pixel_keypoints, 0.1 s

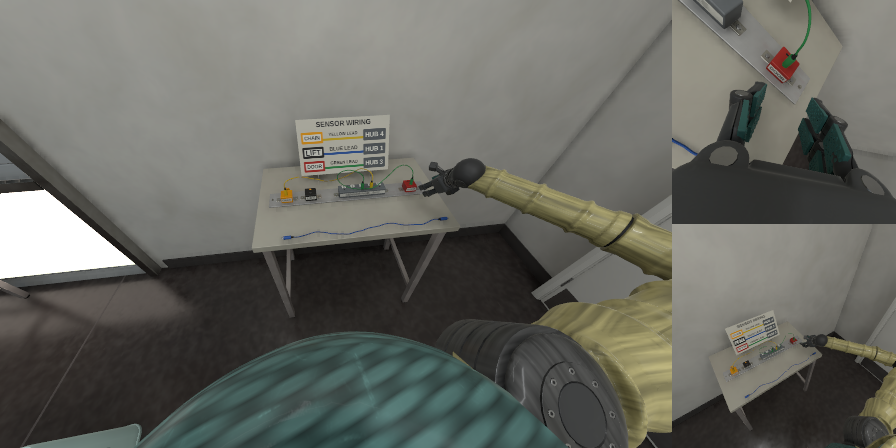R 378 -151 892, -6 -1 100, 84 -54 4, 54. Base. Camera 669, 0 -68 -74

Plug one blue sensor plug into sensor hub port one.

R615432492590454487603438496 B500500500
